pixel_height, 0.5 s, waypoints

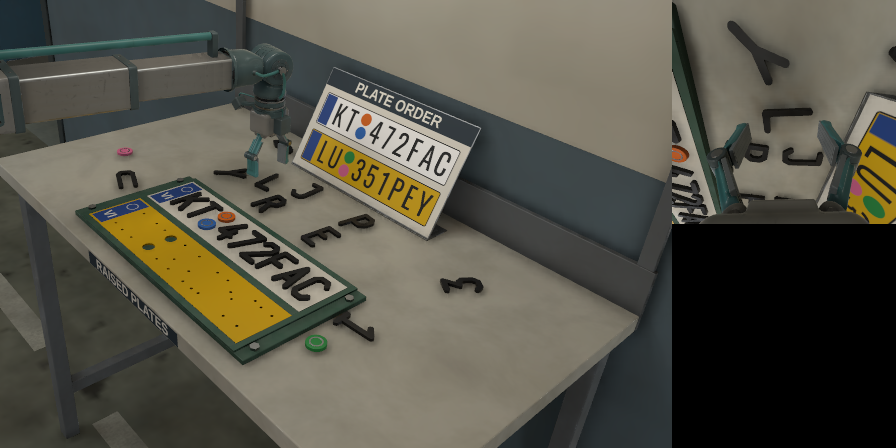R -98 675 1363, 0 100 0, 61 0 79, 83. Camera 710, 4 51 86, 100 -7 0

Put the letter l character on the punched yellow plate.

R267178001501500500500
